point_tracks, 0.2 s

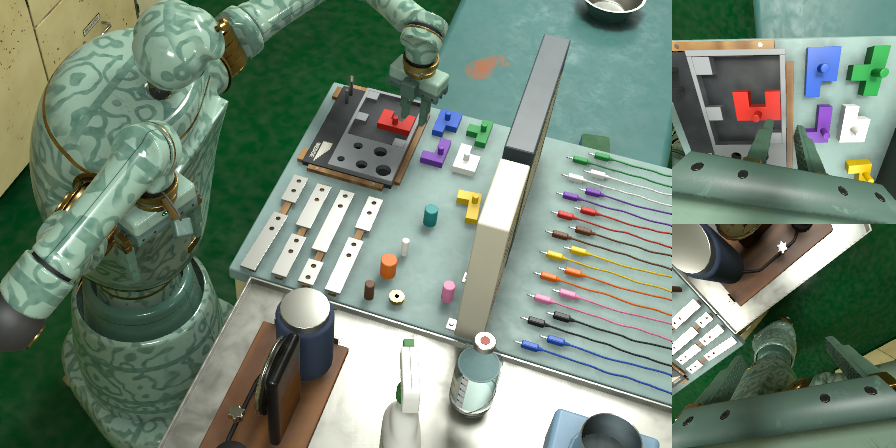R -258 39 1406, -3 65 76, -68 54 -49, 110. L 159 -221 1904, -3 65 76, 83 44 -35, 30. Base. Camera 1359, 2 -66 -75
0: (153.9, 195.1, 1.315)
1: (195.9, 225.6, 1.438)
2: (129.4, 273.8, 1.373)
10: (418.7, 68.6, 1.813)
11: (423.8, 119.4, 1.895)
12: (402.8, 109.7, 1.913)
base: (0.000, 0.000, 0.000)

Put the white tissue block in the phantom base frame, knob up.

0: (154.0, 195.5, 1.315)
1: (196.0, 225.9, 1.438)
2: (129.5, 274.1, 1.373)
10: (446.6, 80.9, 1.793)
11: (448.5, 133.3, 1.871)
12: (431.1, 120.1, 1.895)
